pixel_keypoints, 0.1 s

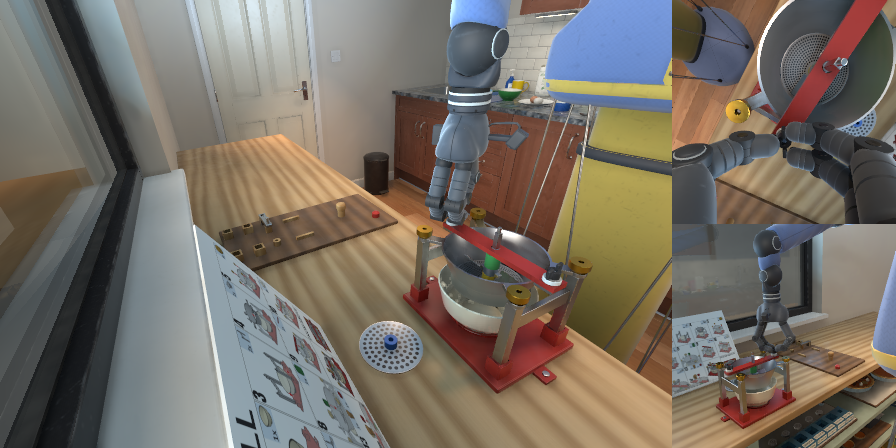R 210 -17 567, 7 87 49, -60 43 -68, 6, tips 0 -16 157, 15 11 160, -15 14 162. Base. Camera 455, -6 -87 -49

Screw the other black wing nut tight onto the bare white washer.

R626376492619471499616483487t500495500i500503499m500502499 B500500500
